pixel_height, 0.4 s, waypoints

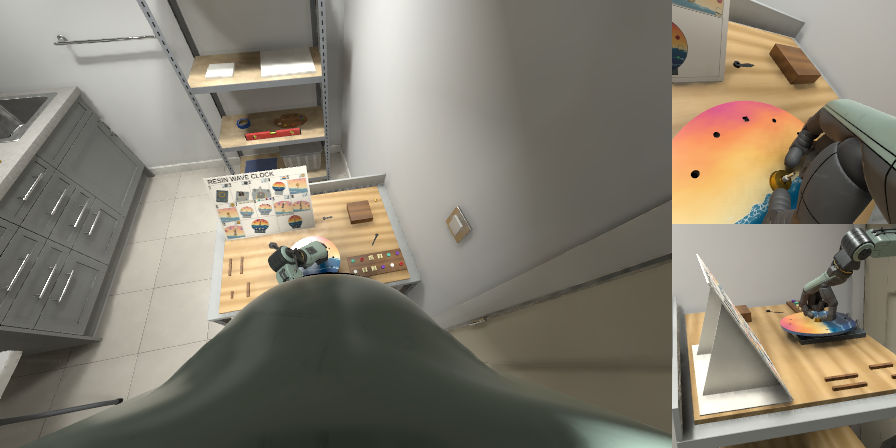R -92 911 386, 0 100 0, 75 0 67, 16, tips 22 32 129, 23 80 130, 8 53 89, -13 49 79. Base. Camera 968, 0 85 53, 100 0 0

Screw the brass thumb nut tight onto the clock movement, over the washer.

R313259057500440500501t500500500i500500500m500500500r500500500 B500500500
